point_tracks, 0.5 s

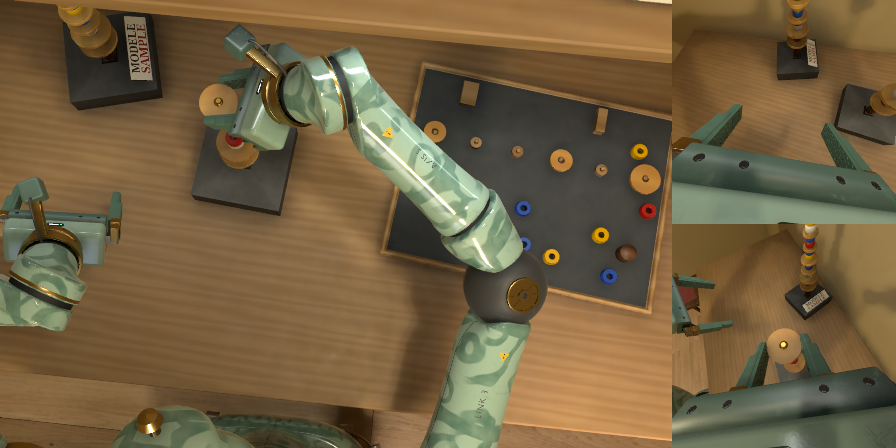R -138 -149 899, -67 -7 74, 30 -94 18, 44. L -350 -32 960, -17 -51 84, 97 6 24, 110. Base. Camera 1154, 0 -19 -98
0: (282.9, 95.1, 0.810)
1: (213.3, 124.8, 0.893)
2: (230.2, 77.5, 0.905)
10: (52.9, 247.5, 0.858)
11: (118.5, 201.5, 0.975)
12: (13.2, 194.8, 0.944)
base: (0.000, 0.000, 0.000)

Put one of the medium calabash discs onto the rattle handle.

0: (288.0, 119.6, 0.892)
1: (224.3, 143.5, 0.975)
2: (238.7, 102.4, 0.986)
10: (53.1, 247.4, 0.859)
11: (118.6, 201.5, 0.975)
12: (13.3, 194.7, 0.944)
